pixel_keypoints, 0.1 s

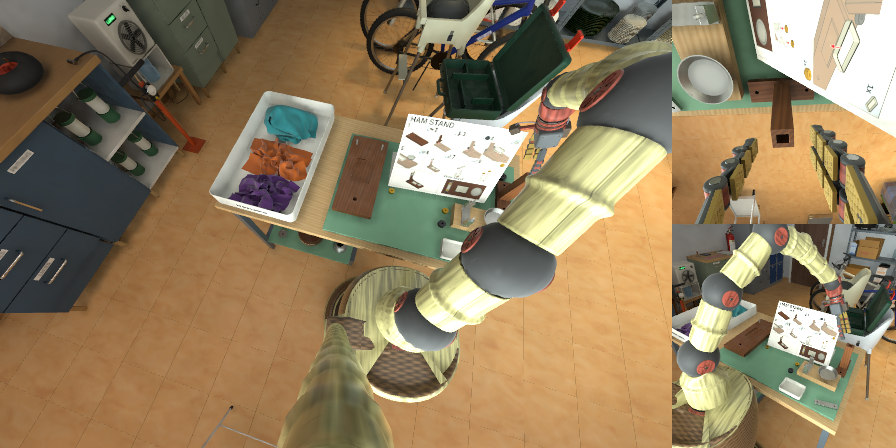R 685 -212 777, 42 43 80, 27 -90 34, 62. Base. Camera 1697, 0 -36 -93

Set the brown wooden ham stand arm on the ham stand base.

R703374516692425515691397514 B500500500
